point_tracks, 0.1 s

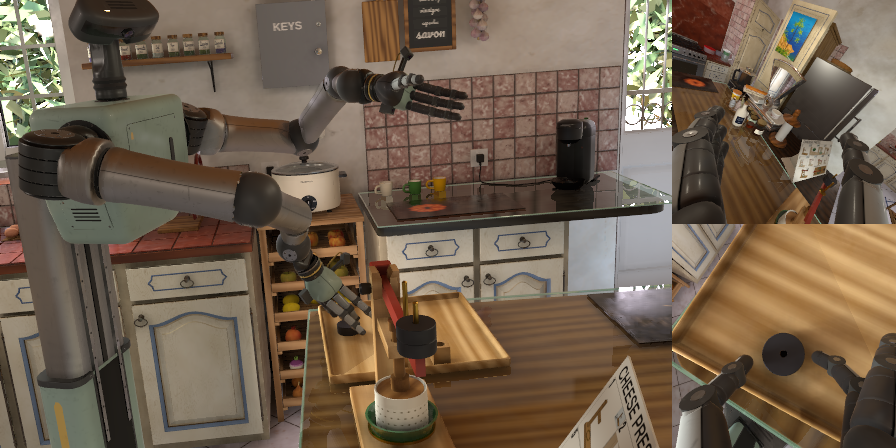R 19 219 1611, 49 74 47, 58 13 -81, 68, tips 0 -46 145, 23 102 130, 0 40 147, -23 102 130. L 203 -261 1355, 70 20 -68, -65 -21 -73, 126, tips 0 76 145, 23 -74 147, 0 -74 147, -23 -74 147. Base. Camera 675, -7 -96 -26
0: (318.0, 279.9, 1.556)
1: (332.6, 311.0, 1.647)
2: (354.3, 319.8, 1.576)
3: (0.000, -0.046, 0.145)
4: (0.023, 0.102, 0.130)
5: (0.000, 0.040, 0.147)
6: (-0.023, 0.102, 0.130)
10: (391.1, 88.3, 1.437)
11: (416.3, 78.8, 1.301)
12: (455.7, 104.8, 1.408)
13: (0.000, 0.076, 0.145)
14: (0.023, -0.074, 0.147)
15: (0.000, -0.074, 0.147)
16: (-0.023, -0.074, 0.147)
base: (0.000, 0.000, 0.000)

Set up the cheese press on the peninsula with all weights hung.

0: (320.5, 285.7, 1.562)
1: (335.0, 316.1, 1.654)
2: (356.7, 325.2, 1.583)
3: (0.000, -0.044, 0.145)
4: (0.023, 0.103, 0.128)
5: (0.000, 0.042, 0.147)
6: (-0.023, 0.103, 0.129)
10: (390.9, 88.1, 1.436)
11: (416.1, 78.8, 1.301)
12: (455.6, 104.7, 1.408)
